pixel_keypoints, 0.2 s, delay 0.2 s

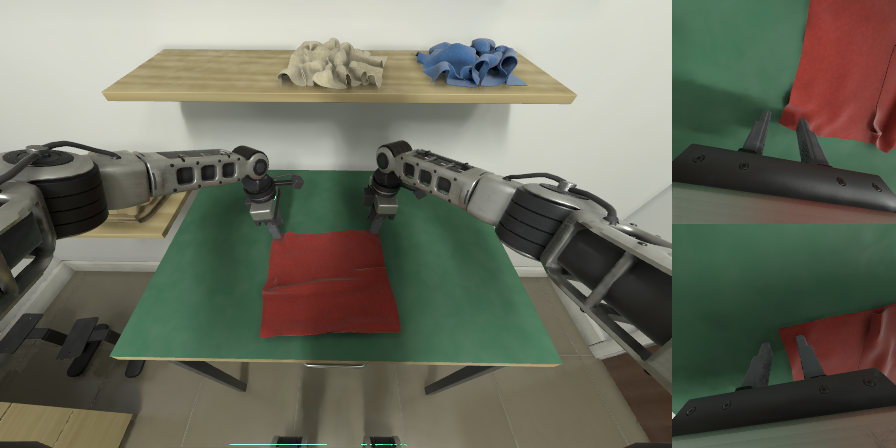R 102 -2 679, -10 66 74, 8 75 -66, 34. L -157 10 670, 10 65 75, 4 75 -66, 37. Base. Head 0 50. Camera 1350, 0 -64 -77

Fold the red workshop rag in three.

R547452513534490511538512511 L429459513
